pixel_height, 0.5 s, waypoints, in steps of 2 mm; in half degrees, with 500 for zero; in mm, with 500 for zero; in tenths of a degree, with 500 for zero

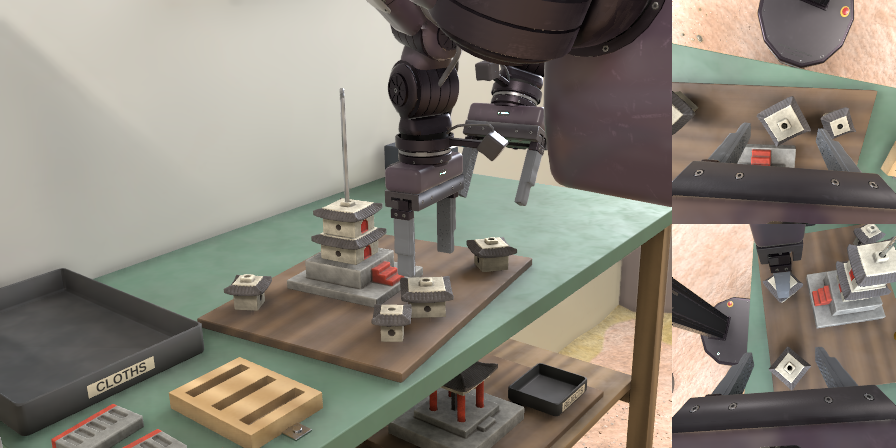R 201 300 1037, -31 86 -40, -79 0 61, 80. L 96 340 910, 0 100 -1, -60 -1 -80, 86. Base. Camera 1249, -2 31 95, 100 5 0

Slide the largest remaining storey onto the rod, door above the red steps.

R515197466500457499500 L426253454501603500500 B500500500
